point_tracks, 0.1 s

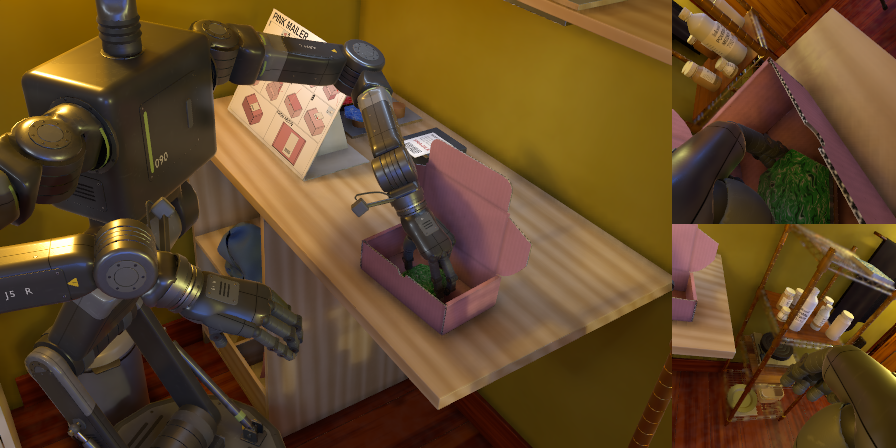R -106 148 932, 14 68 72, 99 -11 -9, 80, tips 15 -1 124, 21 94 126, 4 95 126, -13 95 122, -28 96 107. L 173 104 1364, 6 77 64, -61 -48 63, 82, tips 15 0 125, 24 -98 127, 6 -96 125, -10 -43 55, -22 -42 51. Base. Camera 1797, 4 -81 -58
0: (233.1, 279.0, 0.845)
1: (217.9, 338.9, 0.936)
2: (292.2, 331.8, 0.927)
3: (0.015, -0.001, 0.124)
4: (0.021, 0.094, 0.126)
5: (0.004, 0.095, 0.126)
6: (-0.013, 0.095, 0.122)
7: (-0.028, 0.096, 0.107)
10: (425.5, 229.6, 1.287)
11: (406.5, 263.3, 1.396)
12: (442.8, 291.1, 1.331)
13: (0.015, 0.000, 0.125)
14: (0.024, -0.098, 0.127)
15: (0.006, -0.096, 0.125)
16: (-0.010, -0.043, 0.055)
17: (-0.022, -0.042, 0.051)
base: (0.000, 0.000, 0.000)

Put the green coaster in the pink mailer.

0: (233.2, 278.9, 0.845)
1: (218.1, 338.7, 0.936)
2: (292.3, 331.7, 0.928)
3: (0.015, 0.000, 0.124)
6: (-0.013, 0.096, 0.122)
7: (-0.028, 0.096, 0.106)
10: (425.2, 229.5, 1.289)
11: (408.8, 265.1, 1.393)
12: (439.7, 288.7, 1.338)
13: (0.015, -0.018, 0.125)
14: (0.023, -0.094, 0.128)
15: (0.006, -0.083, 0.125)
16: (-0.010, -0.044, 0.055)
17: (-0.021, -0.042, 0.050)
